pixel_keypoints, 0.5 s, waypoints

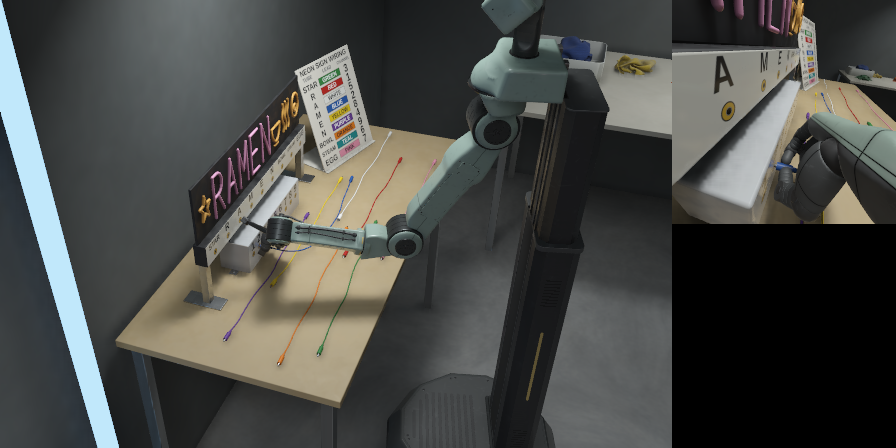R -219 74 2296, -42 59 69, 38 -57 73, 0, tips 20 44 128, 25 68 132, 8 54 76, -14 52 68. Base. Camera 2305, 0 -81 -59

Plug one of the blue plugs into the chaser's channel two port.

R441499500426536500429531500t505517491i503481487m500500500r500500500 B500500500
